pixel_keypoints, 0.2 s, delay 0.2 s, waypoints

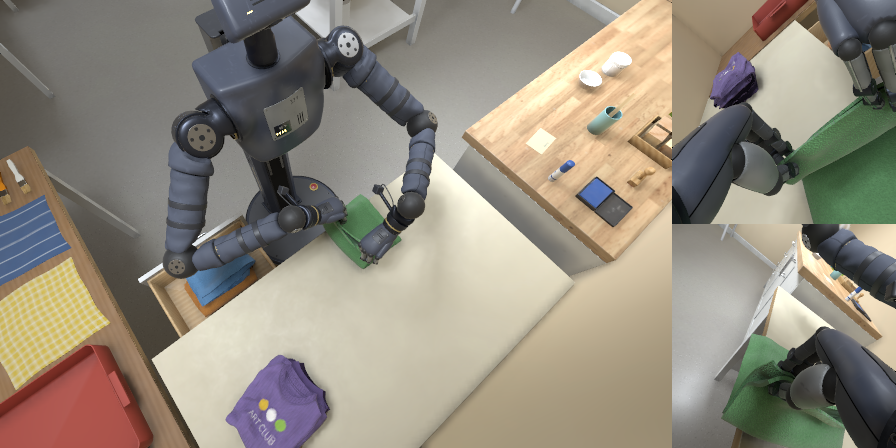R -4 -34 1045, 18 26 95, 83 -56 0, 0, tips 18 37 126, 22 54 126, 4 51 126, -12 47 122, -28 49 109. L 90 87 994, -12 46 88, 74 -54 39, 1, tips 16 -32 124, 21 -48 125, 2 -48 126, -13 -47 122, -28 -49 109. Base. Camera 1839, 2 -38 -92

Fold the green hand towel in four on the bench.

R503452523505474520508472521t501530487i498484493m501491495r500500500l500500500 L548506521538531516535534519t504464483i498521489m503511494r500499500l500500500 B500500500
